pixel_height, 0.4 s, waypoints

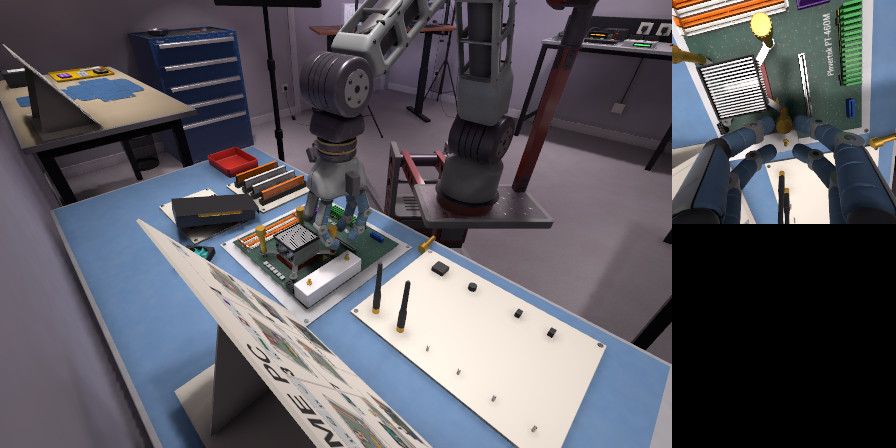R 0 360 472, 0 100 -1, 84 0 54, 19, tips 18 -17 147, 18 18 146, -18 17 146, -18 -17 146. Base. Camera 439, 0 59 81, 100 1 0

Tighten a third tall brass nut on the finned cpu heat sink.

R336232078500500500493t500505500i500496501m500496501r500504501 B500500500
